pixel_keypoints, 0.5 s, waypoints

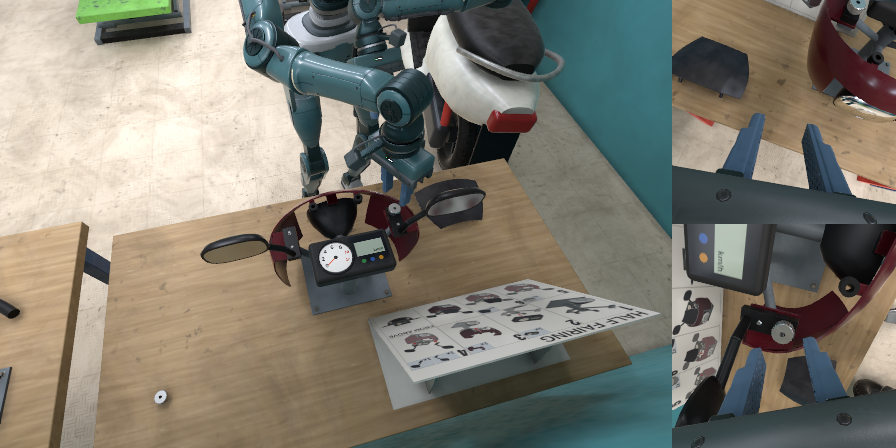R 116 -61 627, 10 55 83, -62 -62 48, 36. L 108 -259 742, 24 88 40, -92 34 -19, 36. Base. Camera 786, 1 -48 -88

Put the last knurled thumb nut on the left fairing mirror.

R563378489569461490549436491 L536245500 B502498500
